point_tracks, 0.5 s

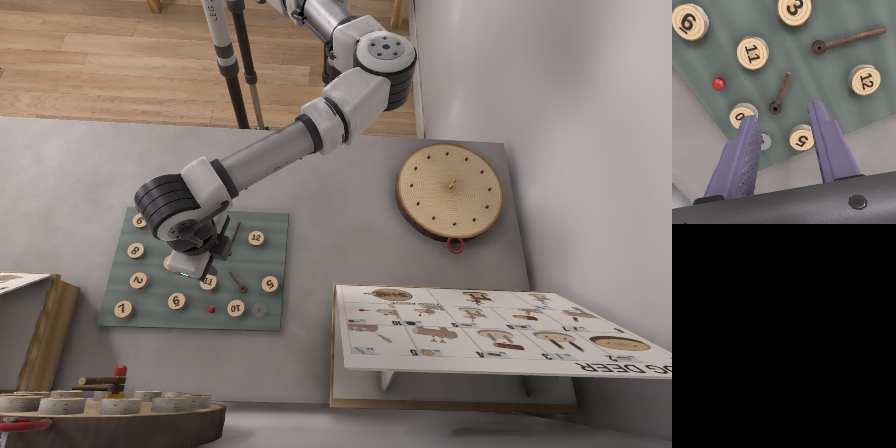R -216 62 662, -6 37 93, 27 -89 37, 35. Base. Camera 1558, 5 -38 -92
0: (194.7, 235.1, 0.551)
1: (208.4, 272.2, 0.652)
2: (220.5, 243.8, 0.672)
base: (0.000, 0.000, 0.000)

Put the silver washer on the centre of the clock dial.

0: (240.7, 290.0, 0.581)
1: (252.2, 318.6, 0.681)
2: (251.9, 289.0, 0.702)
